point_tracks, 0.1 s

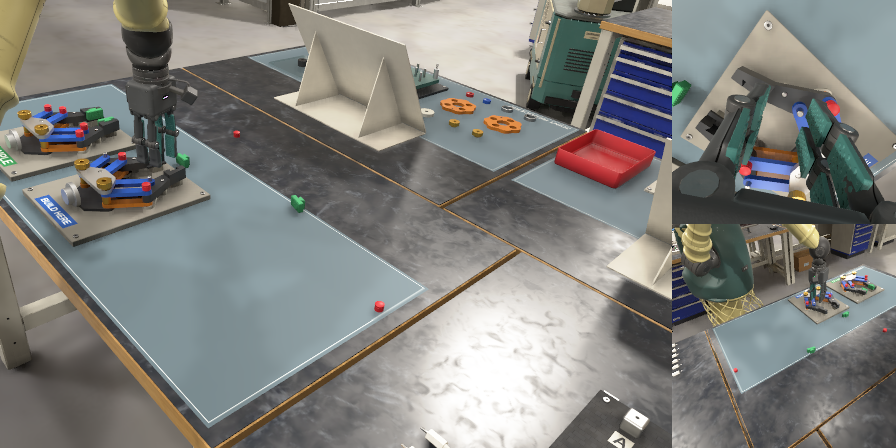R -351 -143 1165, -9 83 54, -38 48 -79, 38. Base. Camera 648, 9 -84 -54
0: (151.5, 91.6, 1.100)
1: (165.0, 144.4, 1.188)
2: (146.8, 155.6, 1.142)
base: (0.000, 0.000, 0.000)

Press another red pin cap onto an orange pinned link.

0: (174.1, 100.6, 1.074)
1: (186.4, 154.2, 1.162)
2: (168.6, 165.9, 1.116)
